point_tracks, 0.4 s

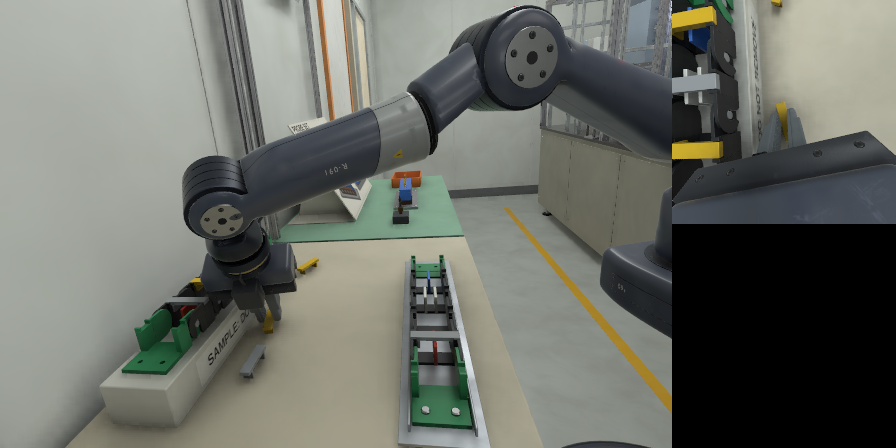R -99 128 556, 11 70 71, 99 -12 -3, 12. Base. Camera 1179, -11 -95 -30
0: (244.9, 259.1, 0.471)
1: (256.9, 312.0, 0.557)
2: (278.4, 309.5, 0.556)
base: (0.000, 0.000, 0.000)

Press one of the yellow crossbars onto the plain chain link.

0: (253.1, 228.8, 0.455)
1: (264.3, 288.1, 0.540)
2: (278.3, 285.4, 0.542)
